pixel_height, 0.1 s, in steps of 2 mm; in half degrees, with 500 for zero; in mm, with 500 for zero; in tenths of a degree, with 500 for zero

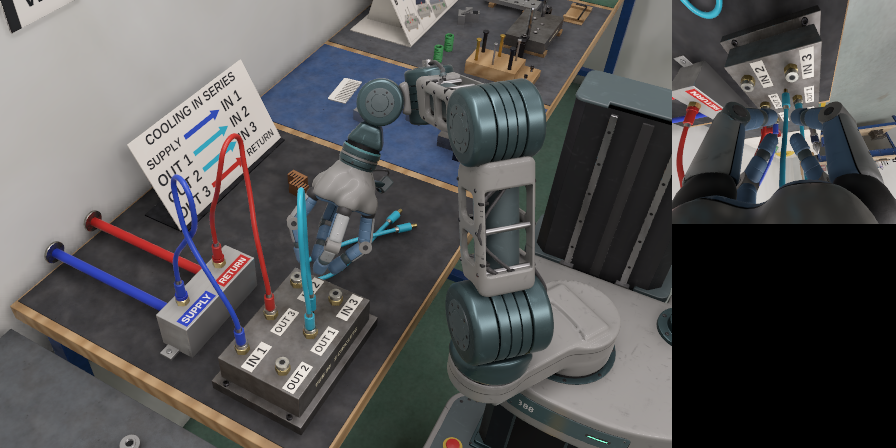R -25 806 778, -35 82 -45, 9 -45 -89, 31, tips 0 -25 157, 26 0 157, 0 25 157, -25 0 157. Base. Camera 1833, 0 69 73, 100 0 0

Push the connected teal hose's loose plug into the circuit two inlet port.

R315270504497478502499t500500500i499500500m500500500r501500500 B500500500
